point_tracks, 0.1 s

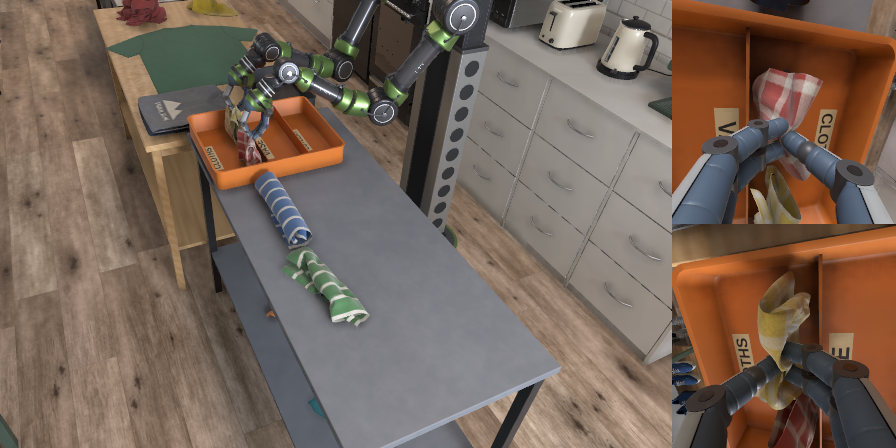R -348 -403 1893, -26 79 55, 86 -6 50, 0, tips 0 -10 145, 12 6 147, -12 6 148. L -274 -296 1779, -26 79 55, -86 6 -50, 0, tips 0 6 145, 12 -5 147, -12 -5 147. Base. Camera 1083, 5 -75 -65
0: (240.6, 74.3, 1.827)
1: (232.0, 106.7, 1.888)
2: (237.5, 106.9, 1.898)
3: (0.000, -0.010, 0.145)
4: (0.012, 0.006, 0.147)
5: (-0.012, 0.006, 0.148)
10: (257.9, 98.7, 1.713)
11: (248.2, 132.3, 1.774)
12: (254.0, 132.5, 1.784)
13: (0.000, 0.006, 0.145)
14: (0.012, -0.005, 0.147)
15: (-0.012, -0.005, 0.147)
base: (0.000, 0.000, 0.000)

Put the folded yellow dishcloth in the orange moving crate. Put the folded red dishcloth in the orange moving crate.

0: (237.3, 77.6, 1.829)
1: (228.5, 109.9, 1.889)
2: (234.0, 110.2, 1.900)
3: (0.000, 0.011, 0.134)
4: (0.012, -0.012, 0.138)
5: (-0.012, -0.014, 0.137)
10: (254.1, 102.3, 1.715)
11: (244.5, 135.7, 1.776)
12: (250.3, 135.9, 1.786)
13: (0.000, -0.016, 0.133)
14: (0.012, 0.013, 0.138)
15: (-0.012, 0.012, 0.138)
